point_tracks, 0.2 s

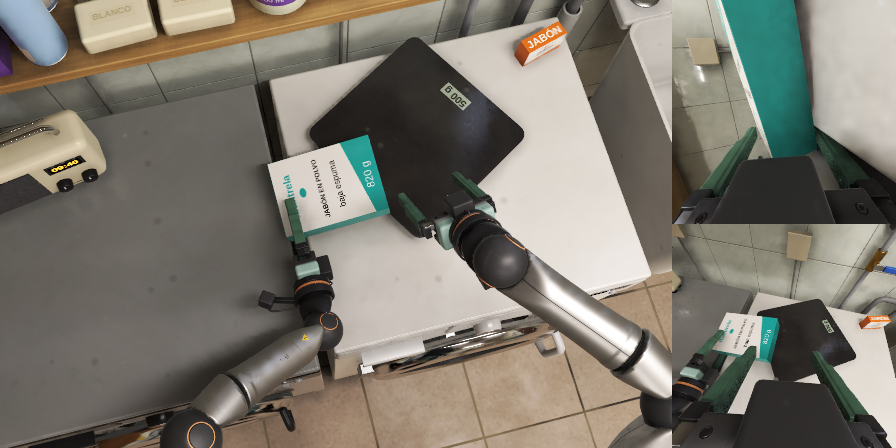R 147 -52 1118, -27 -43 86, 92 -37 11, 80. L -77 -10 1326, -24 -82 53, 8 53 85, 80. Camera 1304, 0 -27 -96
0: (463.3, 223.2, 1.015)
1: (400.6, 201.0, 1.112)
2: (459.9, 177.6, 1.123)
10: (307.5, 273.8, 1.263)
11: (296.3, 231.9, 1.368)
12: (289.4, 202.7, 1.284)

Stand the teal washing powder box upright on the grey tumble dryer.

0: (463.2, 223.2, 1.014)
1: (400.5, 201.0, 1.112)
2: (459.8, 177.6, 1.123)
10: (307.8, 275.1, 1.258)
11: (295.6, 229.7, 1.358)
12: (289.5, 202.9, 1.271)
